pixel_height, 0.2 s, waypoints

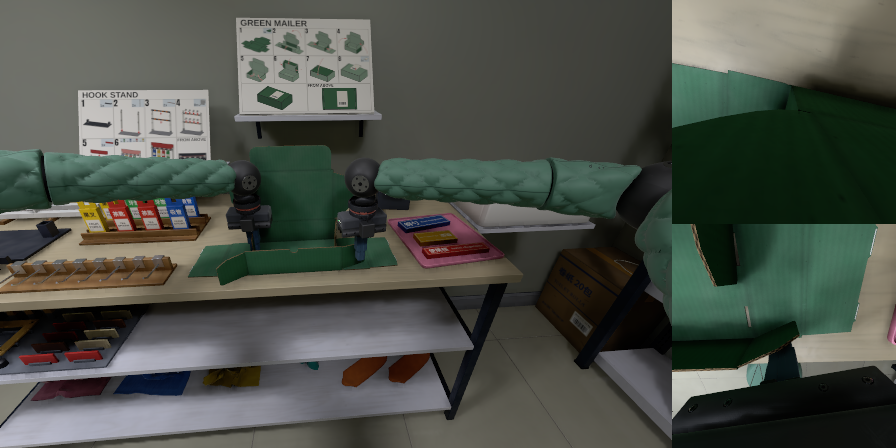R 62 413 580, 0 100 0, 96 0 27, 0. L -233 439 656, 0 100 2, 100 0 8, 2. Base. Head -5 29. Camera 457, 0 49 87, 100 0 0

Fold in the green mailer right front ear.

R353247046501485500501 L255251003497500500498 B500500500
